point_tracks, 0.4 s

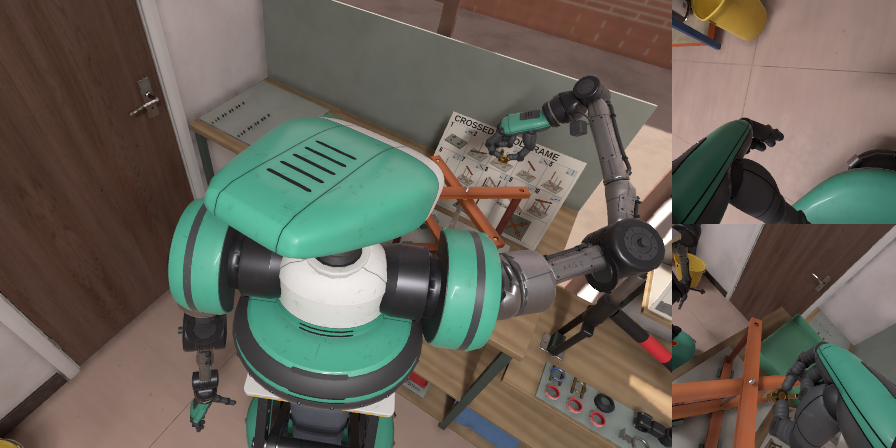R 399 -157 964, -9 66 75, -94 -30 15, 4, tips 17 32 107, 18 59 109, 6 44 63, -10 42 56, -22 42 51. L -383 600 1288, 42 61 68, 87 -48 -11, 96, tips 15 12 123, 21 -106 124, 4 -106 125, -13 -107 122, -28 -104 102. Base. Camera 1829, 6 -66 -75
0: (522.4, 114.8, 0.874)
1: (505.8, 159.0, 0.962)
2: (495.6, 156.2, 0.966)
3: (0.017, 0.032, 0.107)
4: (0.018, 0.059, 0.109)
5: (0.006, 0.044, 0.063)
6: (-0.010, 0.042, 0.056)
7: (-0.022, 0.042, 0.051)
10: (191.3, 397.8, 1.207)
11: (231.1, 401.6, 1.282)
12: (200.9, 417.2, 1.295)
13: (0.015, 0.012, 0.123)
14: (0.021, -0.106, 0.124)
15: (0.004, -0.106, 0.125)
16: (-0.013, -0.107, 0.122)
17: (-0.028, -0.104, 0.102)
base: (0.000, 0.000, 0.000)

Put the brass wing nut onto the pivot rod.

0: (511.0, 117.8, 0.887)
1: (495.0, 160.6, 0.976)
2: (486.9, 159.8, 0.975)
3: (0.018, 0.042, 0.102)
4: (0.020, 0.048, 0.103)
10: (191.3, 397.8, 1.208)
11: (231.1, 401.6, 1.283)
12: (200.9, 417.2, 1.295)
